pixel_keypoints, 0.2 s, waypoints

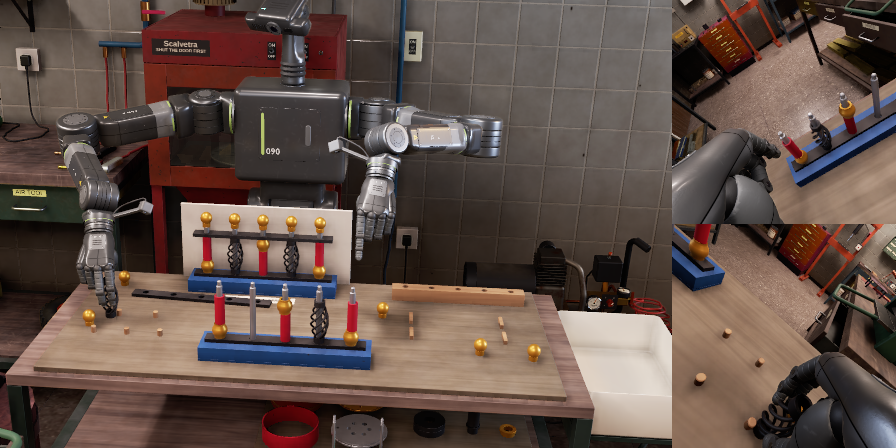R -486 156 1858, 3 95 31, 10 30 -95, 28, tips 15 22 125, 23 65 125, 6 65 126, -10 43 56, -22 42 51. L 50 41 1767, -16 92 36, 7 -35 93, 71, tips 15 13 123, 15 -104 124, 6 -43 76, -10 -40 66, -21 -39 59. Base. Camera 1755, 3 -94 -35

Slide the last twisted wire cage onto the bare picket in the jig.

R268521498275595494272604502t501512498i500495499m500494498r500500500l500500500 L534446500524515502522542498t500499501i500499499m500499499r500500500l500500500 B500500500
